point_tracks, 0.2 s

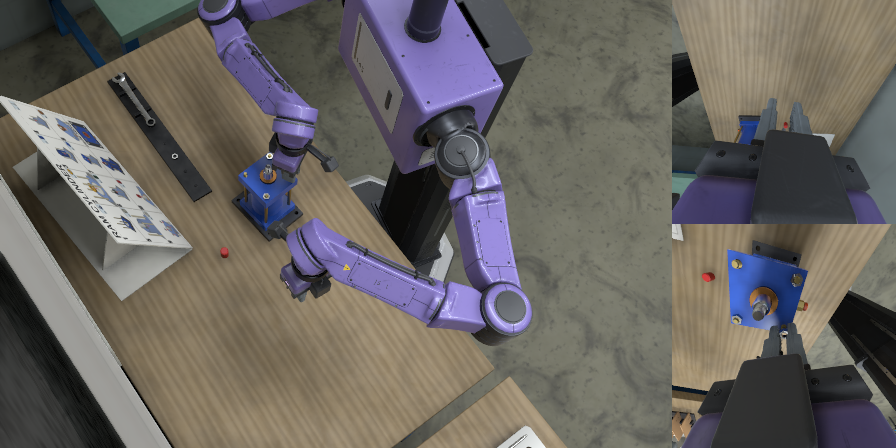R -95 -109 1691, -9 41 91, 40 -82 41, 12. L -55 123 1509, -9 41 91, -83 47 -30, 22. Base. Camera 1688, 9 -41 -91
0: (292.2, 143.0, 1.582)
1: (286.8, 177.4, 1.685)
2: (293.2, 165.3, 1.698)
10: (309.5, 265.1, 1.400)
11: (296.2, 293.9, 1.503)
12: (315.1, 282.8, 1.515)
base: (0.000, 0.000, 0.000)

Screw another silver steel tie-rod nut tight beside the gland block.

0: (292.0, 144.6, 1.587)
1: (287.9, 176.6, 1.692)
2: (291.9, 169.0, 1.701)
